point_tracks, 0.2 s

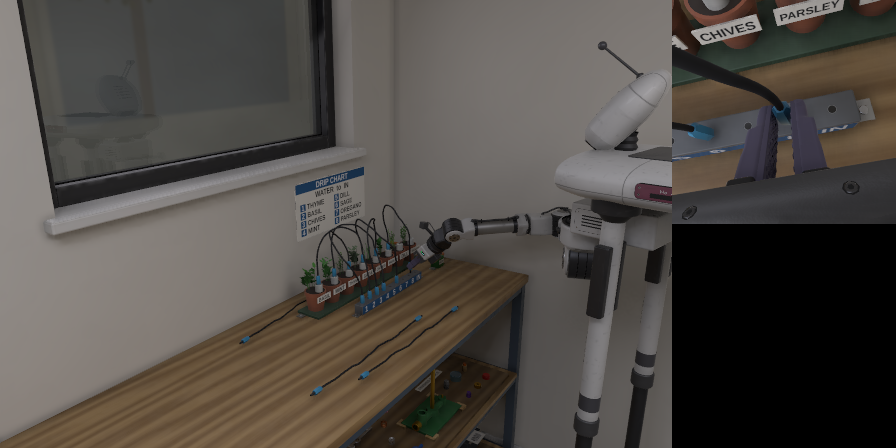R 275 148 2020, -53 57 63, 62 -25 75, 13. Base. Camera 1660, -3 -96 -28
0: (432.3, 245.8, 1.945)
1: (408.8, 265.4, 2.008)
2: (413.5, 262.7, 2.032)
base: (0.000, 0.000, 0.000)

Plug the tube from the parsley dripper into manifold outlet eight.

0: (430.7, 245.9, 1.948)
1: (408.2, 264.8, 2.016)
2: (411.1, 263.1, 2.031)
